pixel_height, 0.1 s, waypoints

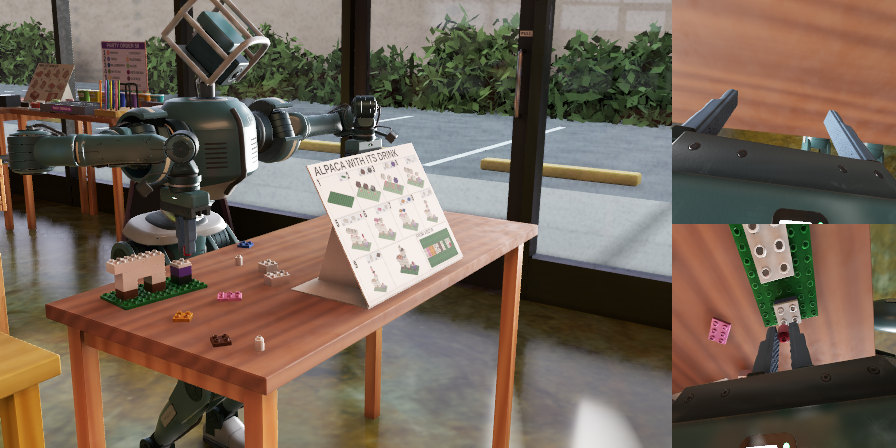R -307 418 1470, 0 100 0, -72 0 70, 14. L 78 386 2041, -1 100 1, -64 0 -77, 110. Base. Camera 503, 0 24 97, 100 -1 0

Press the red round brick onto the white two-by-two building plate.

R185247082500500500486 L362181117499500499500 B499500500
